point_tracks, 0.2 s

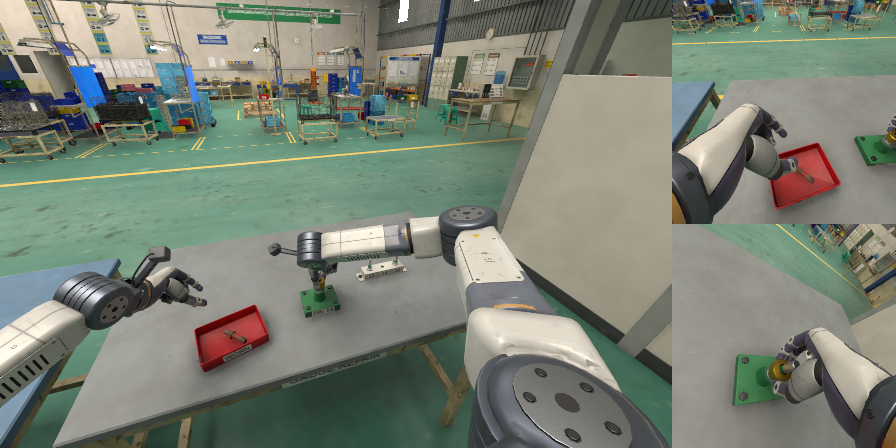R -51 172 783, -1 86 52, 19 -51 84, 28, tips 14 24 124, 24 67 125, 6 68 125, -10 42 56, -22 42 51. L -320 165 610, 48 54 69, 53 44 -72, 22, tips 15 -21 124, 15 -73 126, 6 -43 74, -10 -40 66, -22 -39 60. Base. Camera 645, 0 -86 -52
0: (316.9, 248.1, 0.721)
1: (315.9, 286.0, 0.762)
2: (319.8, 274.9, 0.803)
3: (0.014, 0.024, 0.124)
4: (0.024, 0.067, 0.125)
5: (0.006, 0.068, 0.125)
6: (-0.010, 0.042, 0.056)
7: (-0.022, 0.042, 0.051)
10: (148.4, 272.4, 0.528)
11: (199.7, 299.2, 0.595)
12: (197.0, 287.8, 0.625)
13: (0.015, -0.021, 0.124)
14: (0.015, -0.073, 0.126)
15: (0.006, -0.043, 0.074)
16: (-0.010, -0.040, 0.066)
17: (-0.022, -0.039, 0.060)
base: (0.000, 0.000, 0.000)

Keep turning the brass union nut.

0: (316.2, 248.2, 0.720)
1: (313.5, 283.3, 0.772)
2: (321.6, 277.4, 0.793)
3: (0.017, 0.049, 0.116)
4: (0.022, 0.055, 0.121)
5: (0.006, 0.056, 0.120)
7: (-0.021, 0.042, 0.051)
10: (148.5, 272.3, 0.528)
11: (199.8, 299.1, 0.596)
12: (197.0, 287.7, 0.626)
15: (0.006, -0.043, 0.075)
